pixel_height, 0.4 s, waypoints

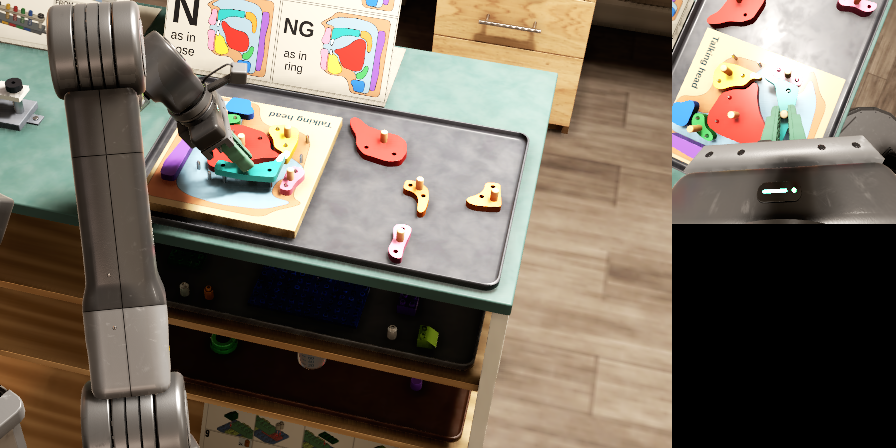R -118 1090 1289, 51 85 11, 21 0 -98, 11. Base. Camera 1168, 2 69 72, 100 -2 0

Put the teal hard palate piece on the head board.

R243165066501499500489 B500500500
